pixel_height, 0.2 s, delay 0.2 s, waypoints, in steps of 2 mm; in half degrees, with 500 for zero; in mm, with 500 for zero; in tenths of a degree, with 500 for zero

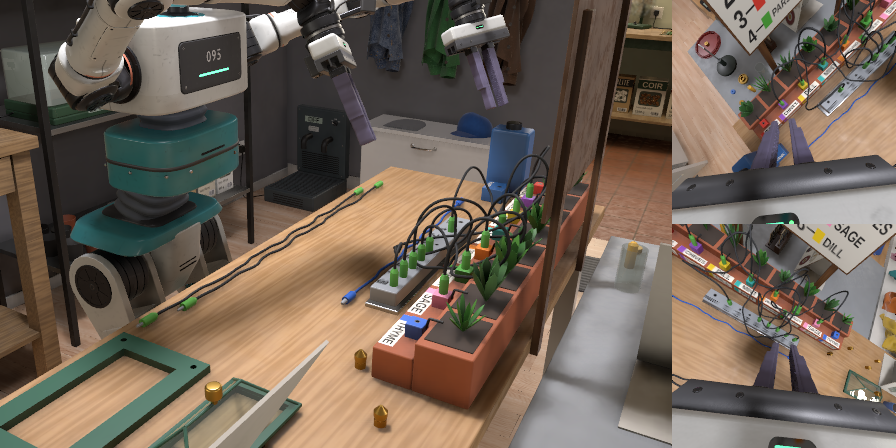R 57 298 1100, 41 87 -29, -18 -23 -96, 20. L 337 297 1393, 34 89 -32, -89 18 -42, 19. Base. Camera 1412, 1 38 92, 100 -2 0

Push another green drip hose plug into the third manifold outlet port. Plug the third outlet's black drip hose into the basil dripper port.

R323145552491479529500 L457100552529515503500 B500500500
